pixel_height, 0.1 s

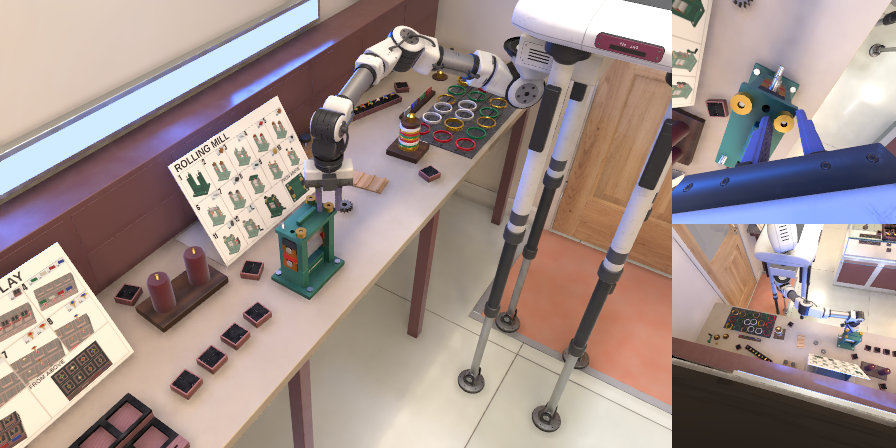R -17 909 1102, 0 100 0, 100 0 8, 32. Base. Camera 1110, 0 66 75, 100 0 0

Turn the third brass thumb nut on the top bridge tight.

R328204201500500500507 B500500500
